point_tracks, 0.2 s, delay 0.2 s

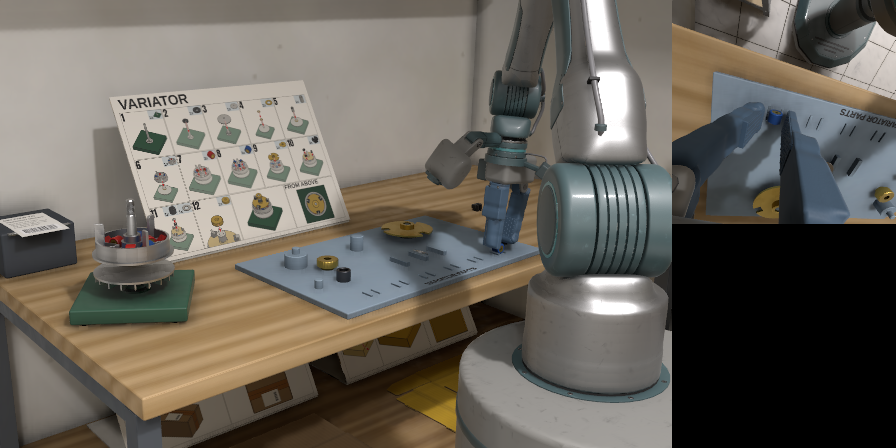R 271 28 1415, -10 97 21, -76 7 -65, 25. Base. Camera 460, 1 -96 -28
0: (503.1, 170.2, 1.390)
1: (501.6, 238.3, 1.430)
2: (484.8, 240.4, 1.400)
base: (0.000, 0.000, 0.000)

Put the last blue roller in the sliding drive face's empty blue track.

0: (503.8, 174.1, 1.392)
1: (502.3, 241.9, 1.433)
2: (485.6, 244.1, 1.403)
